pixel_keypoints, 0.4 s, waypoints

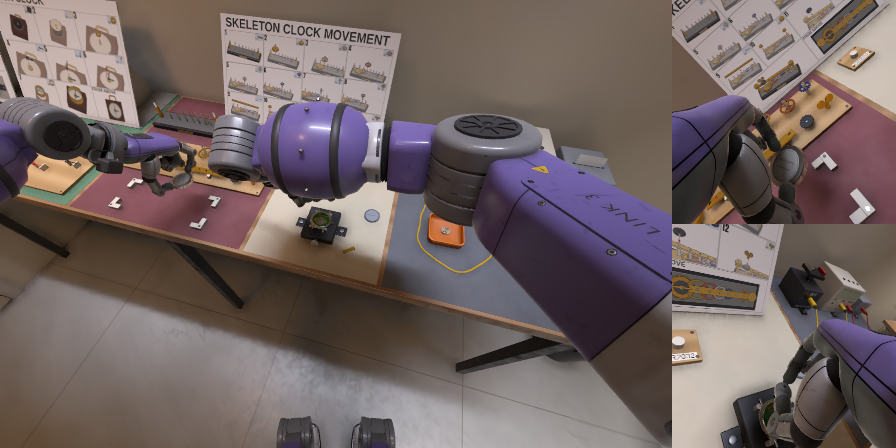R -39 -50 555, 3 53 84, 88 -41 23, 6, tips 18 32 106, 18 62 108, 6 44 64, -10 42 58. L -328 -90 566, 0 56 83, -42 75 -51, 24, tips 16 -20 107, 17 -73 108, 6 -45 63, -10 -43 56. Base. Camera 1307, 0 -56 -83

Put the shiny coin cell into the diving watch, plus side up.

R478434535480493529488488524t501505498i501496498m500500501r500500500 L313364500340442507351428493t500495498i501506498m500500500r500500500
